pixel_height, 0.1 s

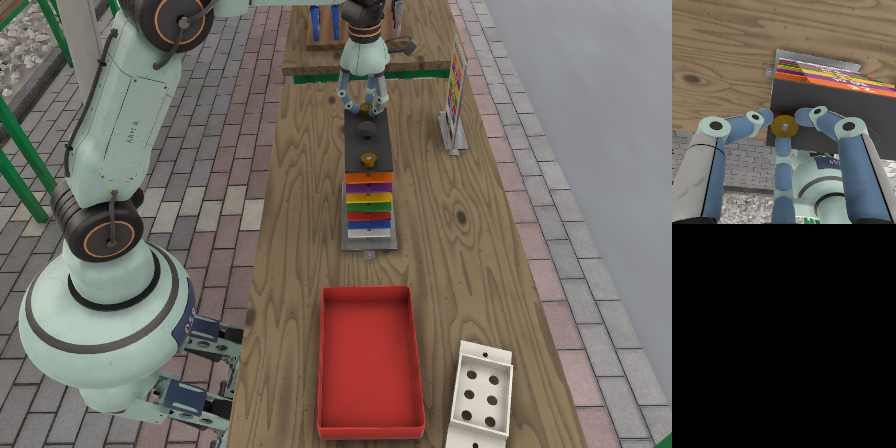R 31 580 869, 0 100 0, -36 0 -93, 26, tips 0 -21 146, 19 11 146, -18 9 147. Base. Camera 823, -4 73 68, 100 5 0

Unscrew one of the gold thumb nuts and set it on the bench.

R365104243500441500483t500508497i489494495m511495495 B500500500
